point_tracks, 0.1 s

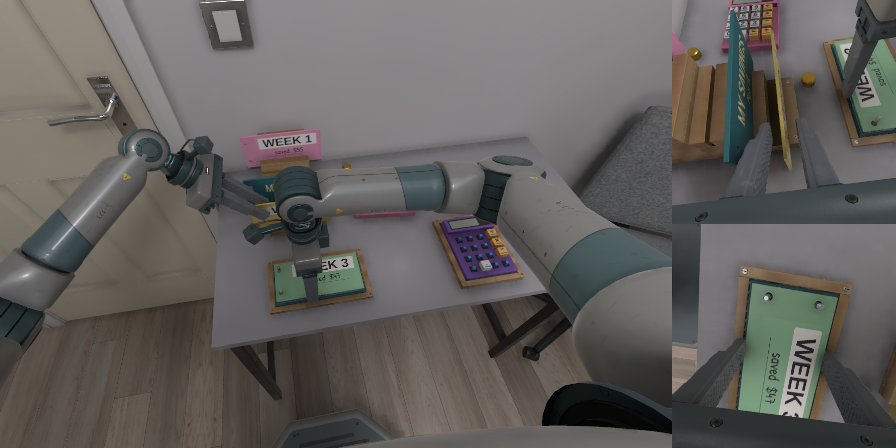R -58 113 708, 0 61 79, -19 -78 60, 91. L -169 -37 745, 66 36 66, 18 78 -60, 30. Base. Head -10 53. Camera 658, 0 -60 -80
0: (304.1, 244.2, 0.613)
1: (312.0, 298.4, 0.675)
2: (304.7, 253.6, 0.741)
10: (214.0, 183.9, 0.666)
11: (261.7, 215.1, 0.731)
12: (260.8, 198.8, 0.760)
base: (0.000, 0.000, 0.000)
head: (-0.176, 0.917)

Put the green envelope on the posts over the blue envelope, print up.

0: (304.1, 244.2, 0.613)
1: (312.8, 303.1, 0.668)
2: (304.1, 249.7, 0.748)
10: (214.3, 183.6, 0.666)
11: (261.7, 209.8, 0.740)
12: (261.3, 203.3, 0.752)
